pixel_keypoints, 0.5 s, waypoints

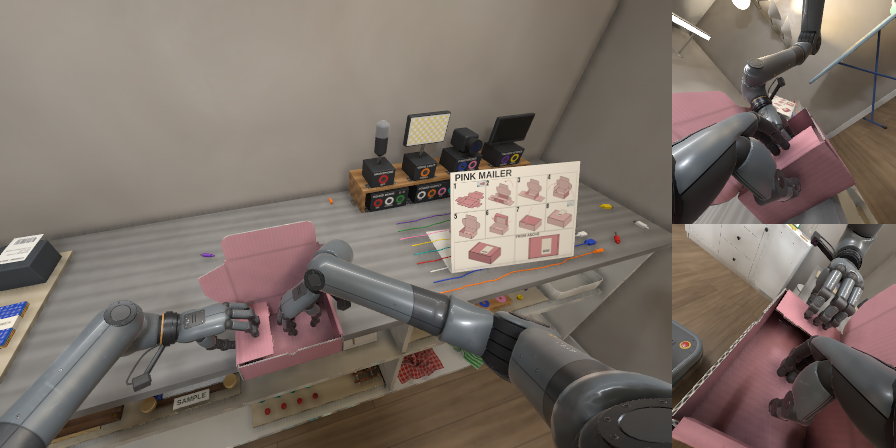R -82 253 712, 10 75 66, -97 23 -11, 34, tips 16 22 124, 26 72 125, 6 72 124, -15 72 121. L -209 253 638, 47 54 70, -80 59 9, 44, tips 17 -17 123, 26 -77 124, 6 -79 124, -15 -75 121. Base. Camera 1476, 0 -76 -65

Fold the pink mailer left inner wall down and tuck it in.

R458613509480649507456658507t500500500i501507501m500500501r500500500 L391627576401670553419661570t500494500i500504500m500505500r500502500 B500500500
